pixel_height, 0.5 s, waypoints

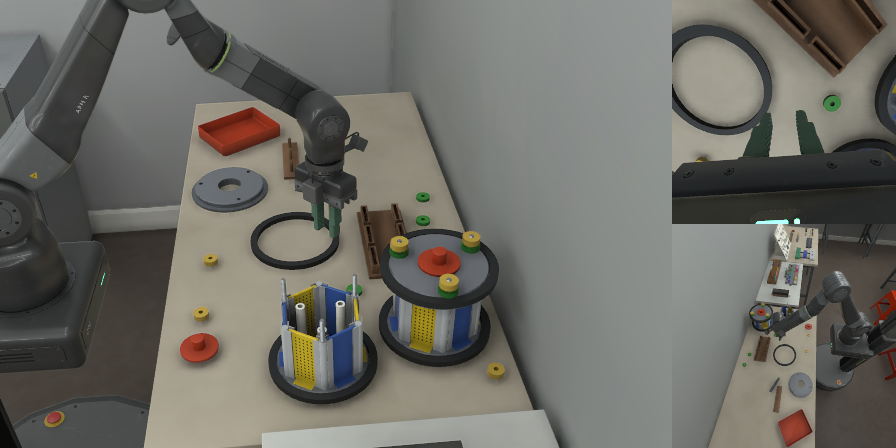R -33 802 1091, 0 100 -1, 76 0 -65, 27. Base. Camera 903, -1 59 81, 100 2 0

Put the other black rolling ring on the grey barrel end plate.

R326241037501496499500 B500500500
